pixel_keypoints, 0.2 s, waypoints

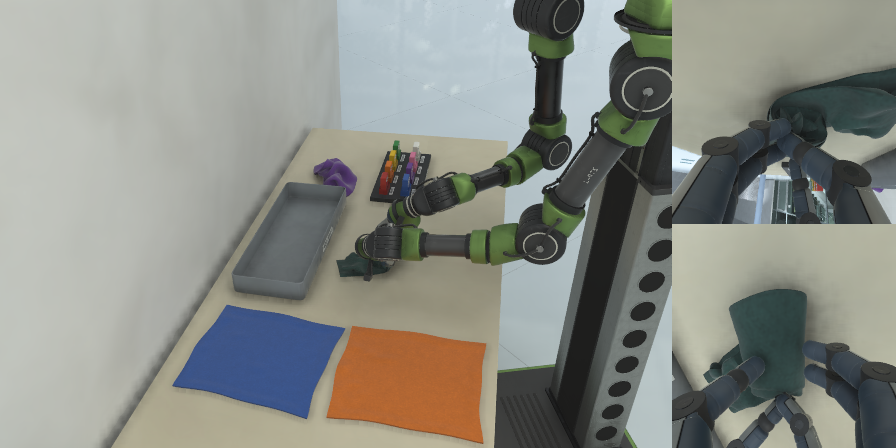R 157 64 1750, -20 74 64, 88 42 -21, 33, tips 0 -26 145, 12 24 146, -12 25 147. L 129 94 1716, 30 27 91, -91 -19 36, 0, tips 0 3 145, 12 -3 147, -12 -3 147. Base. Camera 1080, -4 -83 -55

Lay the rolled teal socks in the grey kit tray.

R569495505546534506565550506t500500500i500500500m500500500 L535534500t500492496i500507497m500506497 B500500500
